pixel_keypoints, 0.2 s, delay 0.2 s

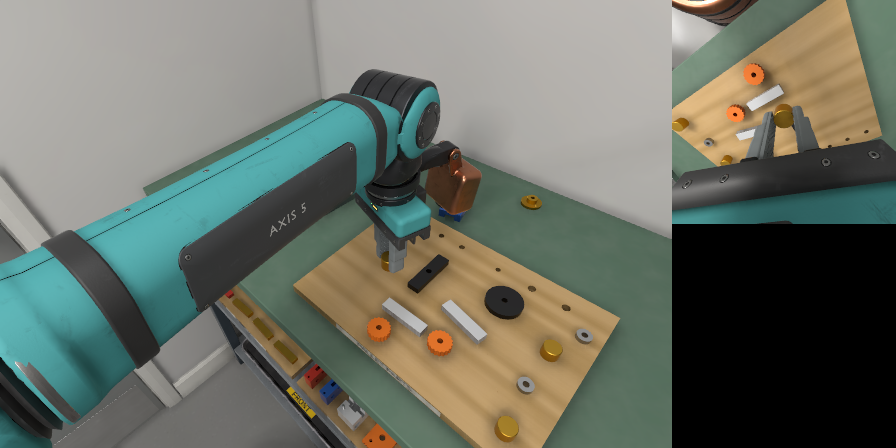R 79 47 573, 8 73 68, -45 -58 68, 24. Camera 560, -8 -73 -68

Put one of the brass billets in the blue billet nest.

R509367619516470619511460589
